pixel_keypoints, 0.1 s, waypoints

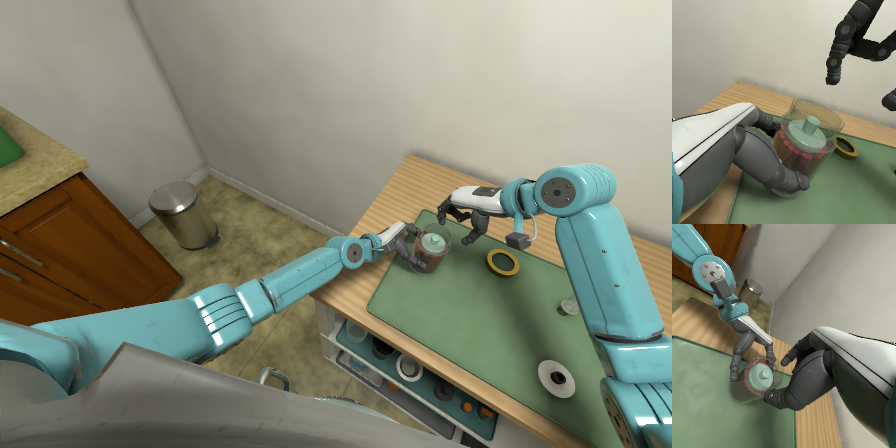R 246 12 573, 0 61 79, -58 -65 49, 28, tips 15 17 125, 15 77 125, 6 43 74. L 214 65 684, 84 47 27, -24 77 -60, 72, tips 15 -5 125, 21 -94 128, 4 -90 125. Base. Camera 642, 0 -61 -79

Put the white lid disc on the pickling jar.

R654464476639537476618510483t500498500i500502500m500500500 L547503500584557507586519493t501474498i501508501m500506500 B500500500
